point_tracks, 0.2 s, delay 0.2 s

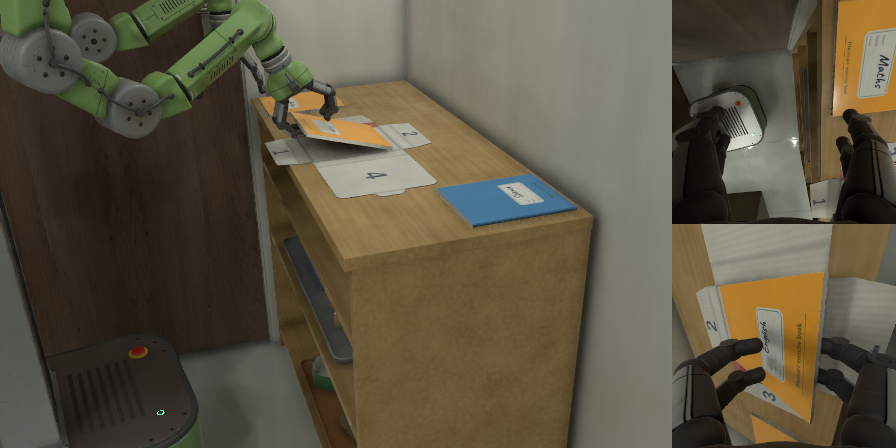R -42 -208 1556, 47 73 49, -84 54 0, 42, tips 18 -28 131, 18 30 131, -18 31 131, -18 -29 131. L -250 -321 1757, 6 90 44, 99 -10 8, 126, tips 18 74 147, 18 -74 147, -18 -74 147, -18 74 147. Base. Camera 545, -5 -90 -44
0: (286.4, 77.2, 1.497)
1: (327.4, 116.5, 1.556)
2: (302.7, 132.4, 1.556)
3: (0.018, -0.028, 0.131)
4: (0.018, 0.030, 0.131)
5: (-0.018, 0.031, 0.131)
6: (-0.018, -0.029, 0.131)
10: (223.8, 37.3, 1.705)
11: (260.6, 85.5, 1.763)
12: (199.1, 90.7, 1.752)
13: (0.018, 0.074, 0.147)
14: (0.018, -0.074, 0.147)
15: (-0.018, -0.074, 0.147)
16: (-0.018, 0.074, 0.147)
base: (0.000, 0.000, 0.000)

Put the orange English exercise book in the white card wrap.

0: (282.6, 88.1, 1.504)
1: (327.4, 124.8, 1.563)
2: (293.0, 145.9, 1.563)
3: (0.018, -0.039, 0.141)
4: (0.018, 0.043, 0.143)
5: (-0.018, 0.042, 0.145)
6: (-0.018, -0.041, 0.143)
10: (223.7, 37.3, 1.705)
11: (260.6, 85.4, 1.763)
12: (199.0, 90.7, 1.752)
16: (-0.018, 0.073, 0.147)
